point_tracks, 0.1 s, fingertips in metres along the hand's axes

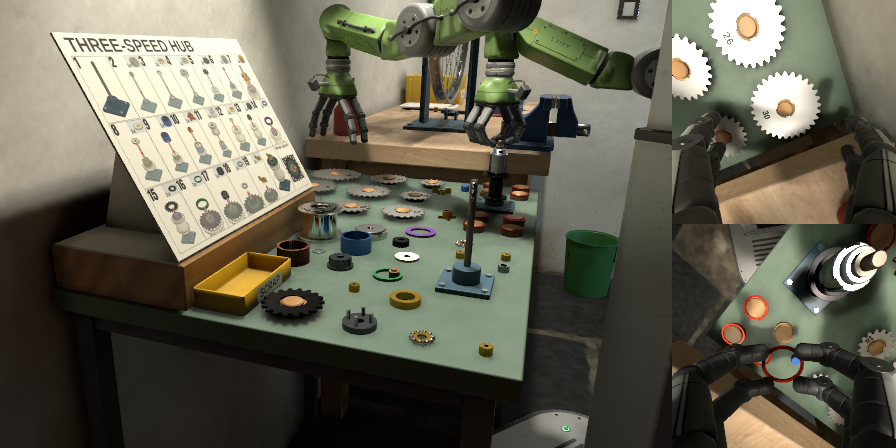R 342 -167 1219, -1 96 30, -91 12 -40, 22, tips 19 -21 129, 18 18 129, -18 16 129, -18 -18 129. L 4 -219 1371, -1 95 30, -68 -22 70, 126, tips 18 74 146, 18 -74 147, -18 -74 146, -18 74 147. Base. Camera 1111, 1 -95 -30
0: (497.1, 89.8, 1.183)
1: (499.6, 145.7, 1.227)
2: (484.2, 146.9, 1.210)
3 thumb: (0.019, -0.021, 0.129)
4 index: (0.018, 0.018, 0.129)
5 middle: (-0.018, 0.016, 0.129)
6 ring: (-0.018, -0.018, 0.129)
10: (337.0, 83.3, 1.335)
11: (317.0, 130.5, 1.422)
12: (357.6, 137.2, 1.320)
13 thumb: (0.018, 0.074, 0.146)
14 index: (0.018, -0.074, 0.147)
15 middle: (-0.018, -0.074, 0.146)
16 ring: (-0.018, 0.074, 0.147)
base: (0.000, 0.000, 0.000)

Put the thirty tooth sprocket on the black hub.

0: (497.1, 89.8, 1.183)
1: (496.9, 145.9, 1.224)
2: (487.0, 146.7, 1.213)
3 thumb: (0.019, -0.020, 0.129)
4 index: (0.018, 0.014, 0.128)
5 middle: (-0.018, 0.014, 0.128)
6 ring: (-0.018, -0.014, 0.128)
10: (335.6, 92.2, 1.343)
11: (317.1, 138.5, 1.432)
12: (354.8, 146.1, 1.325)
14 index: (0.018, -0.074, 0.146)
16 ring: (-0.018, 0.074, 0.146)
